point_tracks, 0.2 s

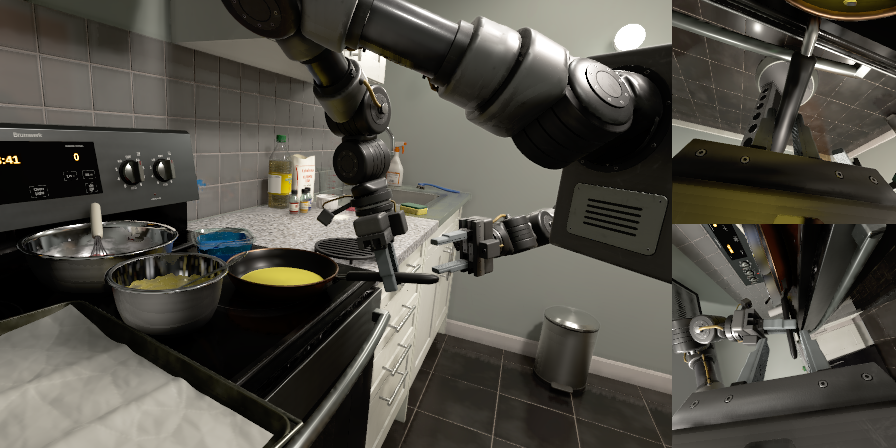R 197 60 741, -89 17 -43, 9 98 19, 44. L 96 97 659, 26 96 10, 35 -19 92, 23. Camera 291, 6 -97 -23
0: (483.6, 242.5, 0.793)
1: (437.6, 238.1, 0.735)
2: (438.9, 270.5, 0.747)
10: (374.0, 211.7, 0.648)
11: (394.2, 276.0, 0.679)
12: (388.5, 284.2, 0.640)

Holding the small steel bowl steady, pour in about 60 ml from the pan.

0: (483.7, 242.4, 0.793)
1: (437.6, 238.0, 0.735)
2: (439.0, 270.5, 0.747)
10: (376.6, 210.0, 0.666)
11: (396.3, 270.2, 0.709)
12: (392.5, 281.3, 0.654)
